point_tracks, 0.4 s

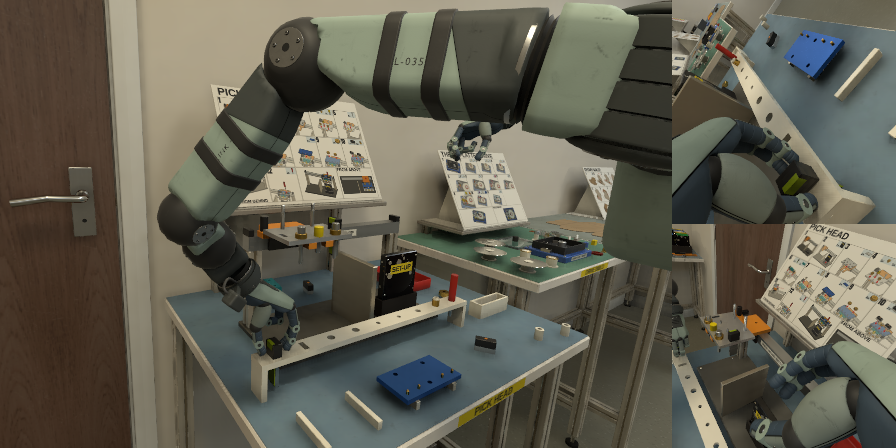R 281 -148 817, -29 89 -35, -91 -14 39, 29, tips 12 18 105, 20 60 105, 5 61 105, -8 34 55. L -99 192 609, -6 97 22, -80 8 -59, 27, tips 13 -19 105, 20 -59 106, 6 -59 106, -9 -34 55. Base. Camera 401, 5 -98 -21
0: (475.9, 109.3, 0.858)
1: (479.1, 154.6, 0.807)
2: (455.0, 153.0, 0.826)
3: (0.012, 0.018, 0.105)
4: (0.020, 0.060, 0.105)
5: (0.005, 0.061, 0.105)
6: (-0.008, 0.034, 0.055)
10: (275.1, 272.6, 0.584)
11: (259.2, 348.0, 0.595)
12: (285.9, 340.1, 0.623)
13: (0.013, -0.019, 0.105)
14: (0.020, -0.059, 0.106)
15: (0.006, -0.059, 0.106)
16: (-0.009, -0.034, 0.055)
base: (0.000, 0.000, 0.000)

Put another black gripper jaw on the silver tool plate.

0: (475.8, 109.3, 0.858)
1: (479.0, 154.6, 0.807)
2: (454.8, 153.0, 0.826)
3: (0.013, 0.018, 0.104)
10: (274.9, 272.5, 0.583)
11: (262.3, 346.9, 0.599)
12: (282.6, 341.0, 0.620)
13: (0.013, -0.024, 0.105)
14: (0.020, -0.053, 0.106)
15: (0.006, -0.053, 0.106)
